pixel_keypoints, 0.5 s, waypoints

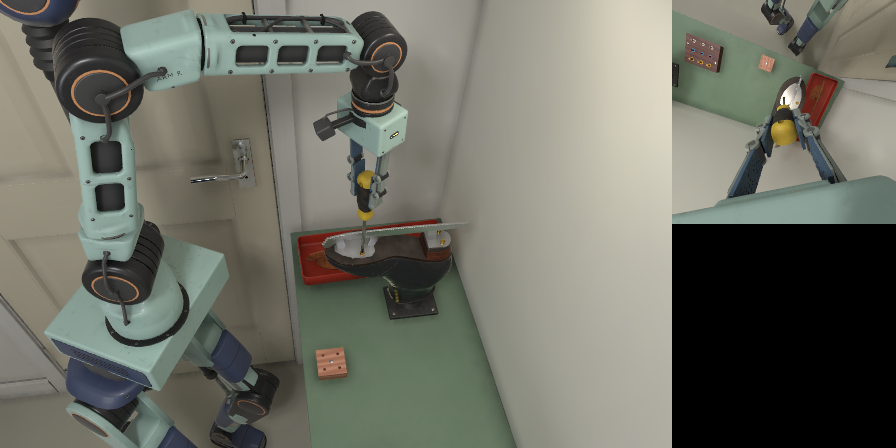R 53 -59 961, 0 65 76, -68 -56 48, 32. Base. Camera 1891, 0 -65 -76

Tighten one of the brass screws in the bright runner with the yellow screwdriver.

R532366498535447510523445486 B500500500
